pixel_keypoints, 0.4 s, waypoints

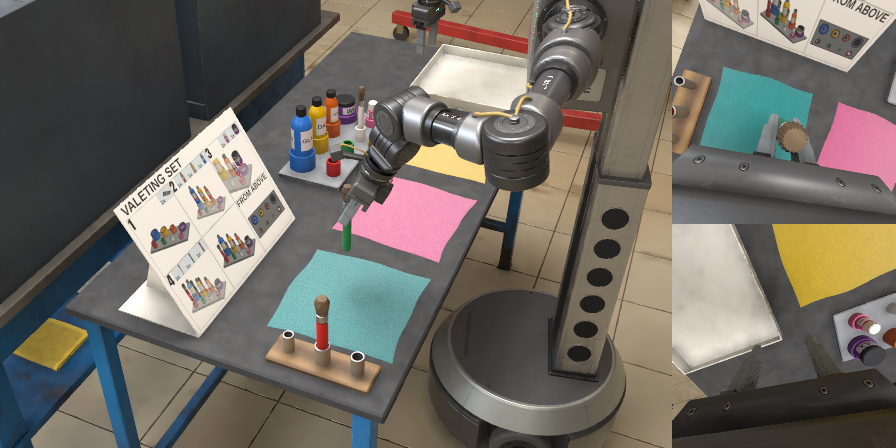R 247 -489 2165, 0 80 60, -53 51 -68, 59. L 22 -17 1568, -41 64 65, 31 -57 76, 17. Base. Camera 1110, 0 -80 -60

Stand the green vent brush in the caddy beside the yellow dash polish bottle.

R592169500 L533366573517416573508426580
